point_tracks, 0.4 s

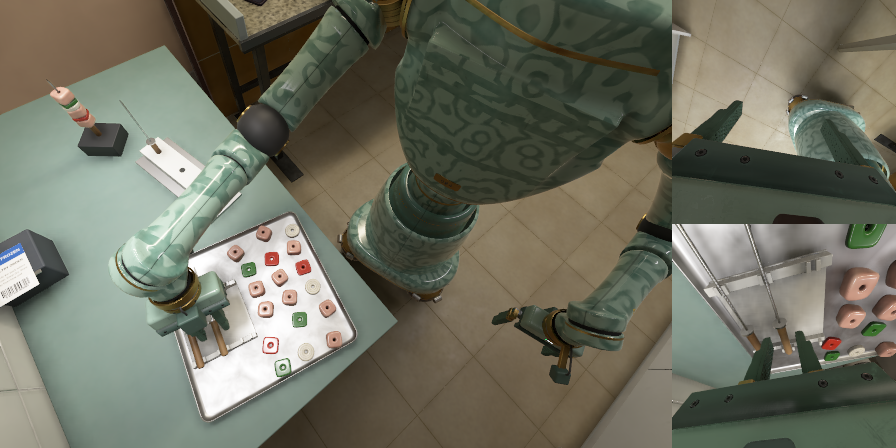R -225 190 576, 11 67 74, 89 -40 23, 32. L 423 253 719, -5 41 91, -84 -51 19, 110. Base. Camera 1413, 5 -41 -91
0: (180.5, 294.2, 0.488)
1: (197.5, 334.0, 0.571)
2: (225.4, 320.5, 0.582)
10: (556.9, 328.8, 0.610)
11: (494.1, 318.0, 0.732)
12: (548.3, 350.9, 0.707)
base: (0.000, 0.000, 0.000)

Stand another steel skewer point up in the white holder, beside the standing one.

0: (185.5, 296.4, 0.505)
1: (201.0, 334.7, 0.588)
2: (228.1, 321.8, 0.599)
10: (557.0, 328.8, 0.610)
11: (494.2, 317.9, 0.731)
12: (548.3, 350.9, 0.707)
